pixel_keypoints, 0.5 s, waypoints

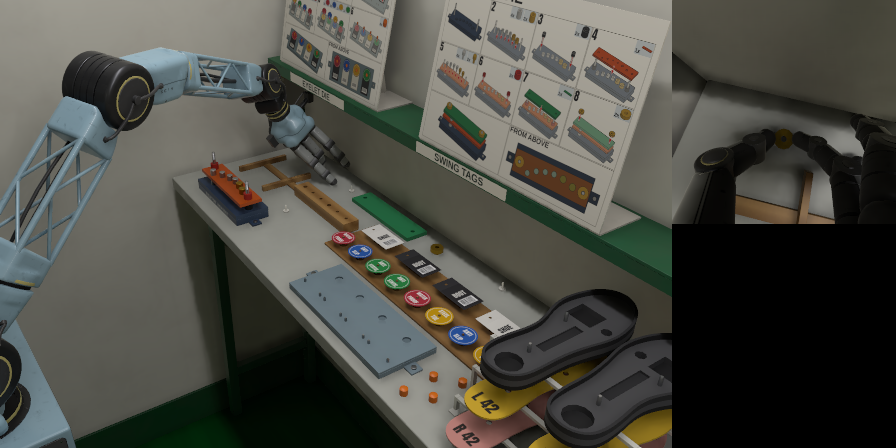R -63 -169 1775, 40 55 73, 68 36 -64, 21, tips 0 -23 176, 30 95 176, 0 21 178, -30 106 172. Base. Camera 783, -1 -86 -51

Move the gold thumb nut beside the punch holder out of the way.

R433353473459389471466393475t500504499i500511494m500494498r500509494 B500500500
